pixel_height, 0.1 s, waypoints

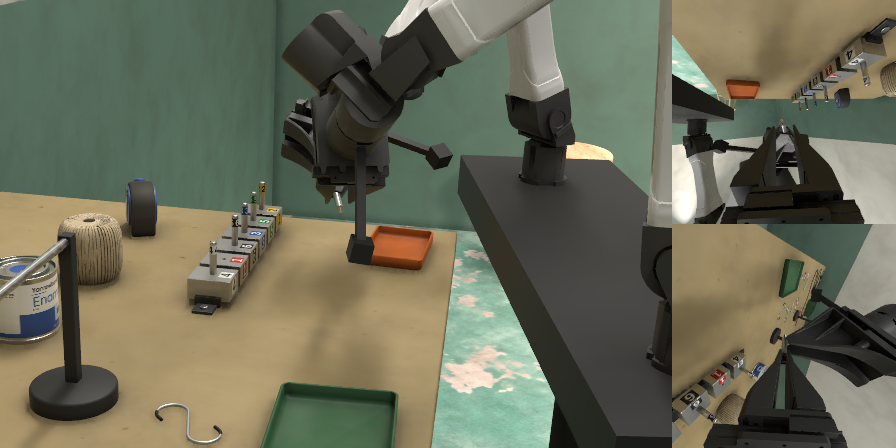R 17 328 1093, -33 35 -88, 7 -92 -39, 7. L 17 327 1062, -16 53 84, -98 0 -19, 23. Camera 461, 1 32 95, 100 -4 0

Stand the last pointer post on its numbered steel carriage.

R321183133510498506493 L344202136495494496500
